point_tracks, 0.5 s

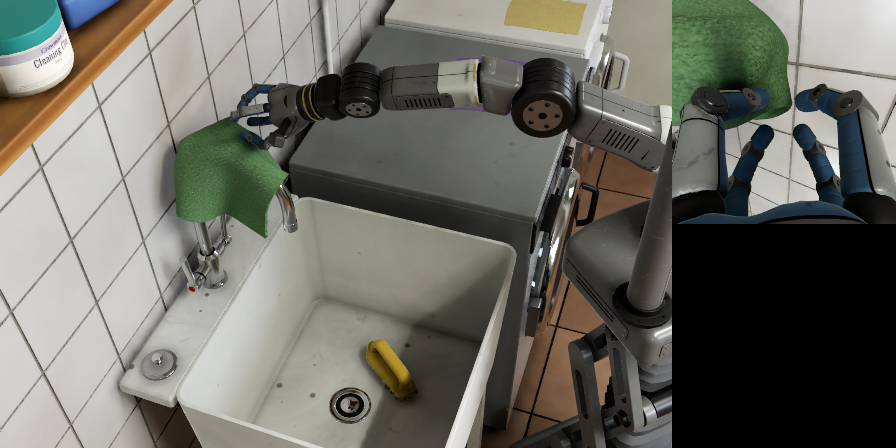R -153 -174 1434, -83 13 54, -10 -99 9, 31, tips 0 -24 122, 21 0 122, 0 20 122, -21 0 122. Camera 2127, -7 -71 -71
0: (302.0, 104.1, 1.369)
1: (244.9, 133.6, 1.431)
2: (242.2, 103.8, 1.436)
3: (0.000, -0.024, 0.122)
4: (0.021, 0.000, 0.122)
5: (0.000, 0.020, 0.122)
6: (-0.021, 0.000, 0.122)

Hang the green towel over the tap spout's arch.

0: (319.4, 84.3, 1.334)
1: (260.0, 121.9, 1.394)
2: (256.3, 76.8, 1.400)
3: (0.000, -0.034, 0.123)
4: (0.034, 0.000, 0.123)
5: (0.000, 0.034, 0.123)
6: (-0.034, 0.000, 0.123)
